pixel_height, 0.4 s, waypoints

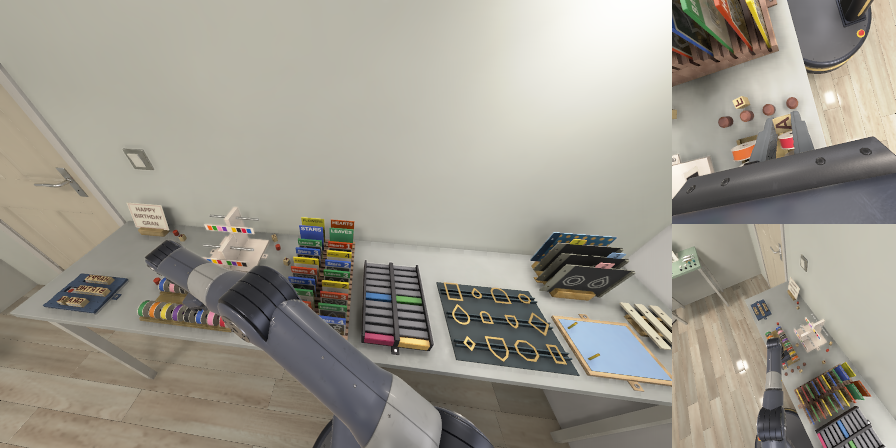R -314 617 345, 39 92 -5, -12 0 -99, 21. Base. Camera 730, 0 65 76, 100 0 0

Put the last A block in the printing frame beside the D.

R228306112500500500479 B483566500
